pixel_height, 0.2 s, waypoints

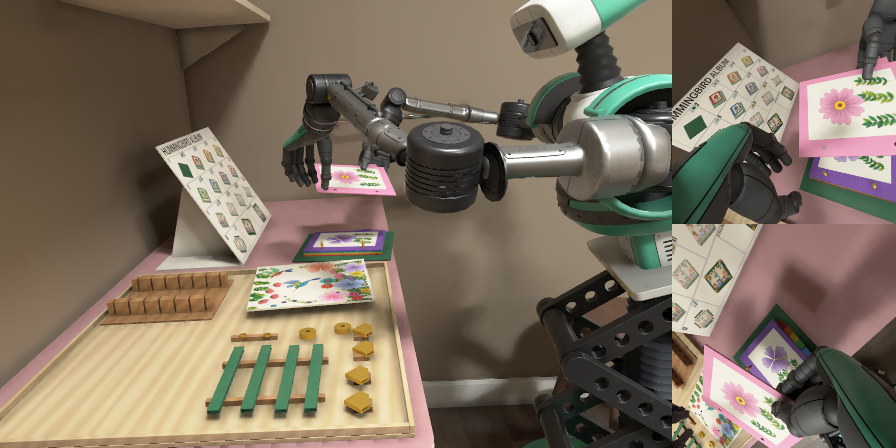R 49 222 1301, -22 27 -94, -31 89 33, 0, tips 16 40 124, 21 51 126, 3 49 125, -12 47 121, -28 49 110. L -50 206 1115, 5 99 15, 56 10 -82, 31, tips 15 -24 124, 21 -70 125, 4 -70 125, -13 -70 121, -28 -73 110. Base. Camera 385, -2 26 97, 100 7 0

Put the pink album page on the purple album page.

R363190111496515489501t503537478i496472485m501492496r501496498l500501500 L312205126499490491499t500500500i500501500l500500500 B500500500
